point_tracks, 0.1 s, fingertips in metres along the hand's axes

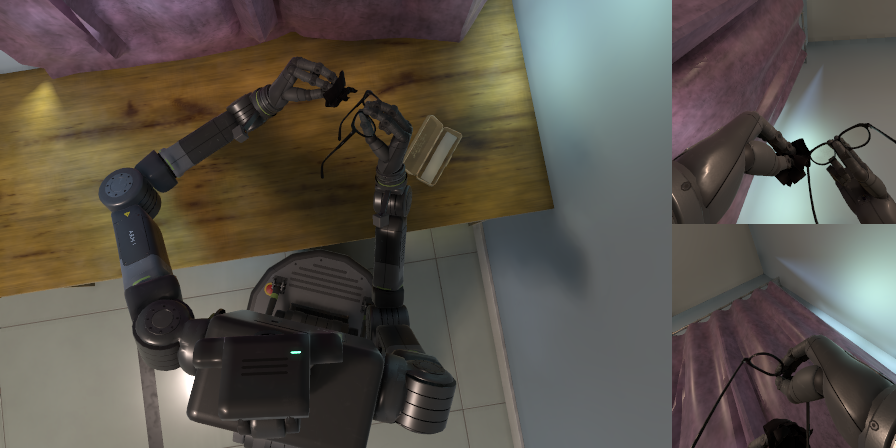R 56 -204 936, -68 -64 -36, 68 -36 -64, 0, tips 15 43 122, 22 56 124, 6 57 125, -10 43 56, -22 42 51. L -8 -270 997, 97 18 -17, -1 70 71, 0, tips 12 -36 126, 24 -48 125, 7 -51 128, -10 -43 56, -22 -42 51. Base. Camera 1313, -1 -10 -100
0: (406.2, 156.8, 0.979)
1: (361.4, 114.7, 0.942)
2: (369.2, 109.3, 0.930)
3 thumb: (0.015, 0.043, 0.122)
4 index: (0.022, 0.056, 0.124)
5 middle: (0.006, 0.057, 0.125)
6 ring: (-0.010, 0.043, 0.056)
7 little: (-0.022, 0.042, 0.051)
10: (272.7, 77.1, 1.017)
11: (330.8, 89.9, 1.004)
12: (330.8, 80.8, 0.990)
13 thumb: (0.012, -0.036, 0.126)
14 index: (0.024, -0.048, 0.125)
15 middle: (0.007, -0.051, 0.128)
16 ring: (-0.010, -0.043, 0.056)
17 little: (-0.022, -0.042, 0.051)
base: (0.000, 0.000, 0.000)

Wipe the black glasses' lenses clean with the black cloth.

0: (406.2, 156.6, 0.980)
1: (361.5, 114.6, 0.942)
2: (369.3, 109.2, 0.930)
3 thumb: (0.017, 0.057, 0.116)
4 index: (0.022, 0.048, 0.122)
5 middle: (0.006, 0.049, 0.121)
6 ring: (-0.011, 0.042, 0.056)
10: (273.6, 68.6, 1.016)
11: (330.4, 86.9, 1.006)
12: (331.2, 77.9, 0.992)
13 thumb: (0.015, -0.054, 0.121)
14 index: (0.022, -0.042, 0.123)
15 middle: (0.005, -0.042, 0.123)
